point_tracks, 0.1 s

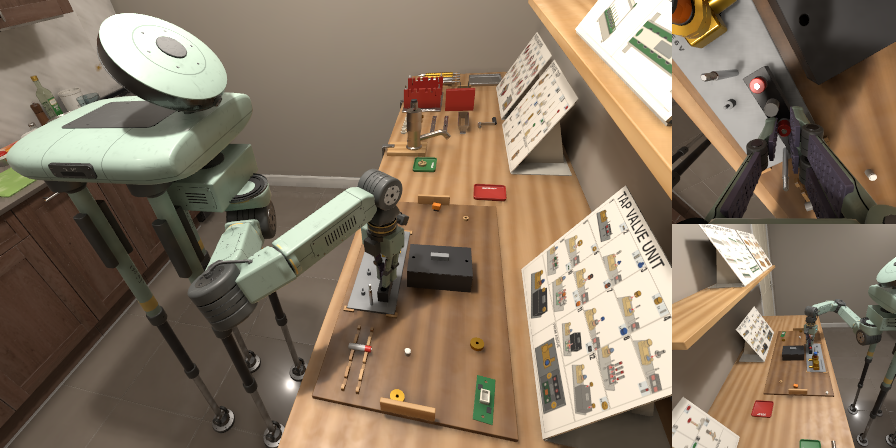R 119 123 903, 12 79 60, 71 36 -61, 13. Base. Camera 727, -12 -79 -60
0: (381.7, 235.8, 0.830)
1: (378.8, 270.9, 0.913)
2: (389.4, 276.9, 0.893)
base: (0.000, 0.000, 0.000)

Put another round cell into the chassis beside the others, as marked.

0: (381.7, 235.8, 0.830)
1: (376.6, 269.7, 0.917)
2: (391.7, 278.2, 0.888)
